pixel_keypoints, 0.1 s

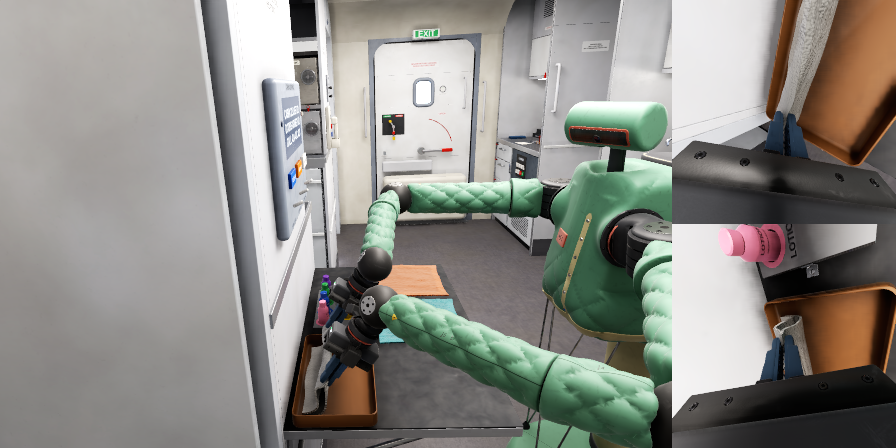R -11 269 1118, -53 80 28, 85 51 13, 4. L -18 336 914, -53 80 28, 85 51 14, 5. Base. Camera 694, -5 -95 -31

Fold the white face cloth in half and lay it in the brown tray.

R524603502497651503502655502 L525675503500736502493731503 B500500500
